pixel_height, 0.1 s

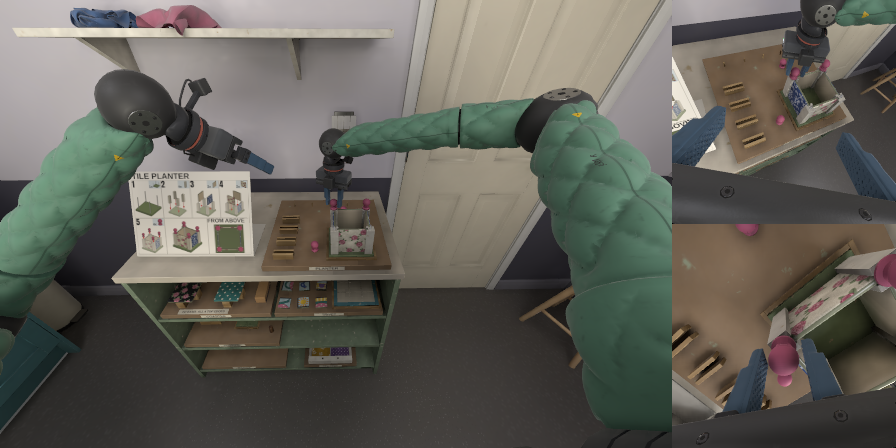R -7 453 715, 0 100 0, 91 0 -41, 35. L -193 212 498, 42 66 62, 84 -2 -54, 110. Base. Camera 622, 0 61 79, 100 0 0

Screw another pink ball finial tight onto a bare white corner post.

R333202169500446500500 L247161411 B500500500
